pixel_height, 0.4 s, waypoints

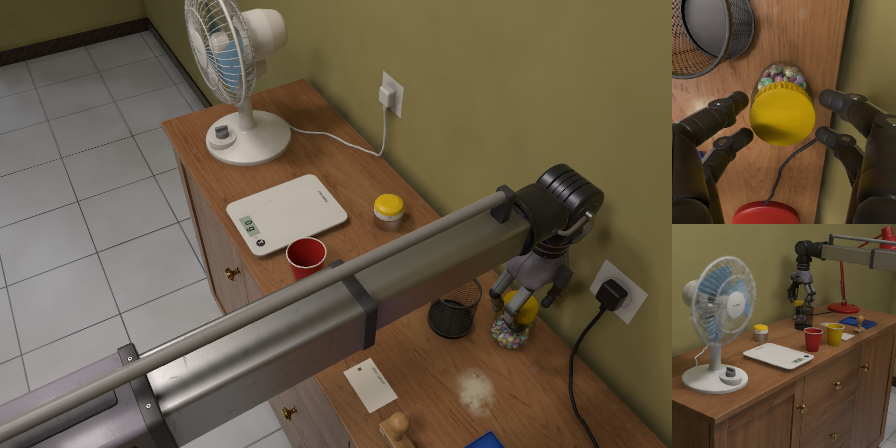R 315 770 549, 0 100 0, 86 -1 51, 57, tips 18 -37 147, 18 37 146, -18 37 146, -18 -37 146. Camera 868, 0 73 69, 100 0 0

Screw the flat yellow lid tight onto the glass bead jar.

R521302098500500500495t500504500i500496500m500496500r500504500
